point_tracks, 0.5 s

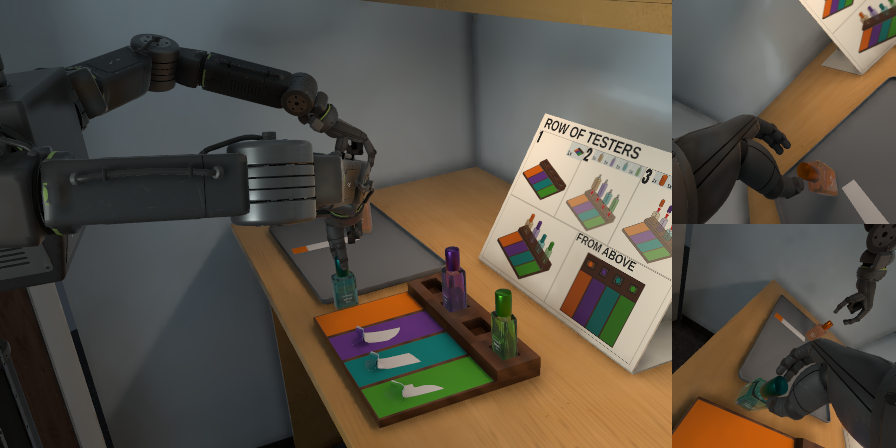R 9 60 1162, 14 91 39, -15 -37 92, 28, tips 13 19 104, 20 60 105, 5 60 105, -8 34 55, -18 33 50. L 42 -119 1433, 11 91 39, -95 21 -22, 39, tips 13 -14 104, 20 -65 105, 5 -66 106, -8 -33 56, -18 -33 50. Base. Camera 604, -12 -91 -39
0: (330.7, 193.2, 1.115)
1: (342.5, 263.1, 1.140)
2: (338.3, 251.7, 1.184)
3: (0.013, 0.019, 0.104)
4: (0.020, 0.060, 0.105)
5: (0.005, 0.060, 0.105)
6: (-0.008, 0.034, 0.055)
7: (-0.018, 0.033, 0.050)
10: (348.8, 113.0, 1.387)
11: (341.7, 170.4, 1.427)
12: (367.7, 165.0, 1.440)
13: (0.013, -0.014, 0.104)
14: (0.020, -0.065, 0.105)
15: (0.005, -0.066, 0.106)
16: (-0.008, -0.033, 0.056)
17: (-0.018, -0.033, 0.050)
base: (0.000, 0.000, 0.000)

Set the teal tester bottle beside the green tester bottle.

0: (330.8, 196.6, 1.118)
1: (342.1, 264.8, 1.148)
2: (339.1, 256.4, 1.180)
3: (0.013, 0.024, 0.105)
4: (0.020, 0.052, 0.105)
5: (0.006, 0.053, 0.105)
10: (348.7, 113.0, 1.386)
11: (341.6, 170.4, 1.427)
12: (367.6, 165.0, 1.440)
13: (0.012, -0.013, 0.105)
15: (0.005, -0.066, 0.105)
